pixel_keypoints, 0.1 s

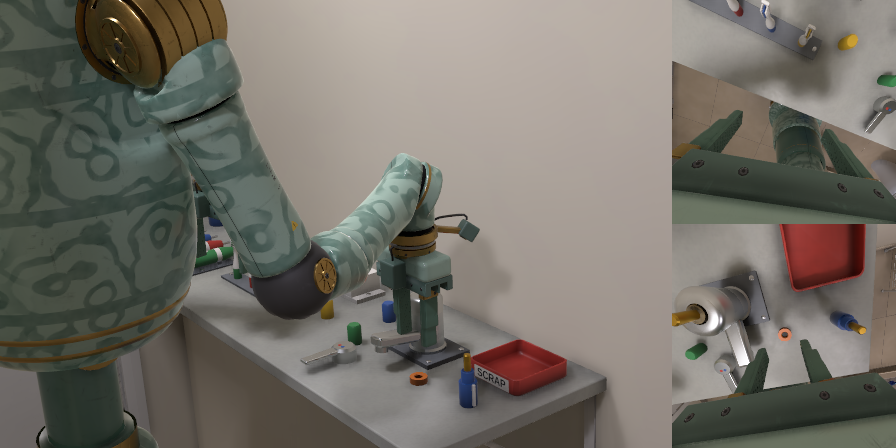R 112 148 1439, 7 95 32, 55 23 -80, 45. L -180 52 1641, 6 95 31, 68 18 -71, 110. Base. Camera 669, -7 -95 -31

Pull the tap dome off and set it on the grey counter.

R576487504564597506596620501 L378439500
